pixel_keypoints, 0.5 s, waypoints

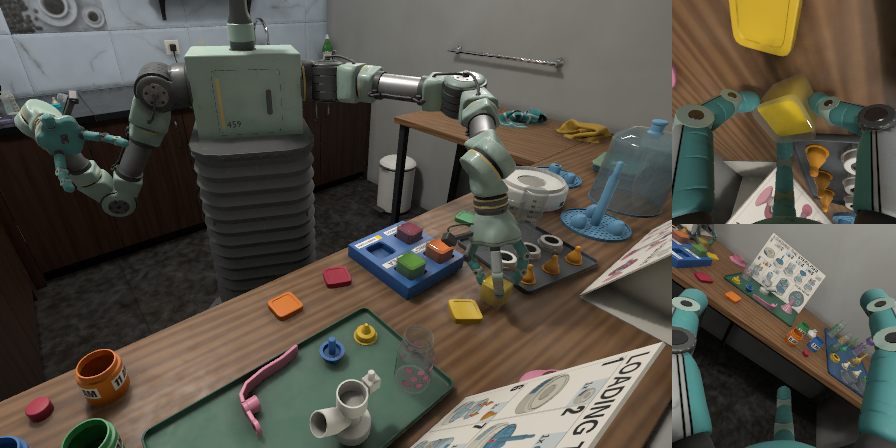R -524 -151 777, 76 40 -51, -64 34 -69, 142, tips 0 -82 147, 71 41 147, -71 41 147. L 319 115 741, 21 94 28, -62 -9 78, 52, tips 0 34 146, 30 -17 146, -29 -16 146. Base. Camera 528, 1 -85 -52

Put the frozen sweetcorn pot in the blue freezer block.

R224365500287378500200403500 L648445464641533459668540472t500485495i481510492m519510492 B500500500
